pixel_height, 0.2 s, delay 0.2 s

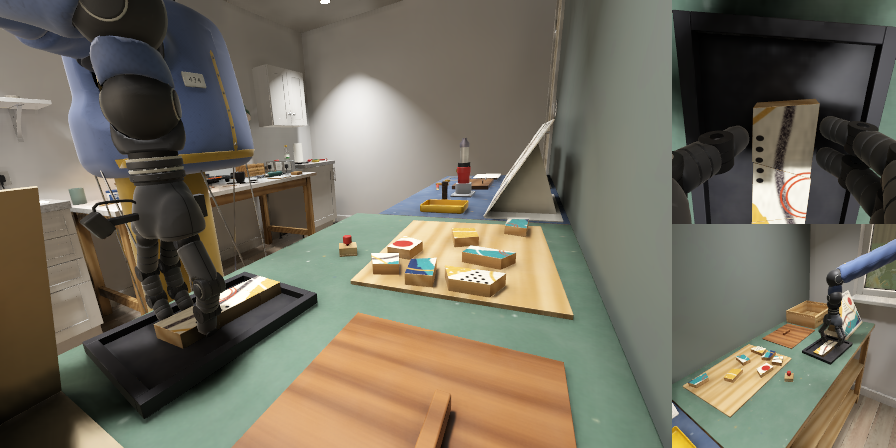R -217 203 377, 0 100 1, -80 0 60, 62, tips 0 -43 177, 15 41 178, -15 41 178. Camera 242, -2 25 97, 100 7 0

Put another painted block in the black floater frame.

R190292064498502499501t500501500i500500500m500500500
